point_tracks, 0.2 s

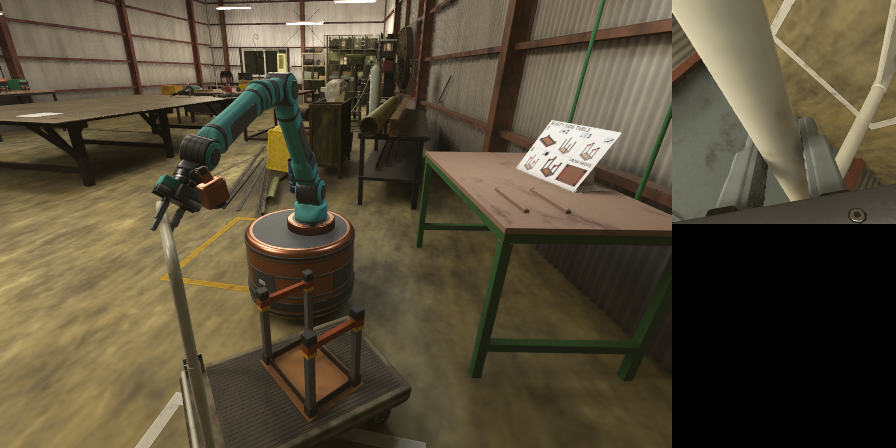R -423 12 841, -29 90 -34, 67 44 60, 25. Base. Camera 1214, 1 -91 -40
0: (182.8, 185.4, 0.882)
1: (152.1, 223.7, 0.827)
2: (170.1, 231.7, 0.854)
base: (0.000, 0.000, 0.000)

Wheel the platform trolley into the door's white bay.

0: (182.9, 185.8, 0.880)
1: (157.3, 226.5, 0.834)
2: (165.3, 230.0, 0.845)
base: (-0.050, -0.016, 0.036)
